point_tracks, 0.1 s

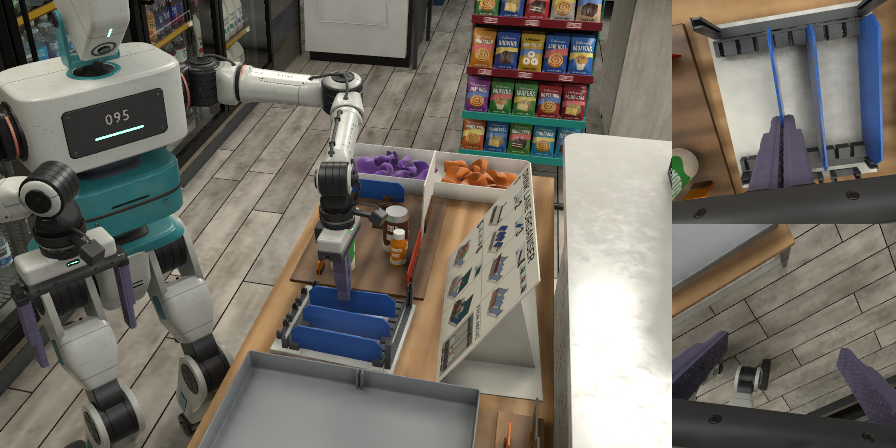R -379 172 1106, 1 85 53, -78 34 -52, 128. L 17 138 1456, 7 85 52, -30 51 -81, 2. Base. Camera 968, -1 -85 -53
0: (70.0, 272.3, 1.042)
1: (131.2, 316.6, 1.145)
2: (37.6, 357.4, 1.067)
10: (339.2, 241.7, 1.394)
11: (341.9, 295.2, 1.447)
12: (345.0, 288.8, 1.464)
base: (0.000, 0.000, 0.000)

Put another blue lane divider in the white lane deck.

0: (70.0, 272.3, 1.042)
1: (131.2, 316.6, 1.145)
2: (37.5, 357.4, 1.067)
10: (338.5, 243.8, 1.396)
11: (341.3, 296.9, 1.450)
12: (344.2, 291.0, 1.466)
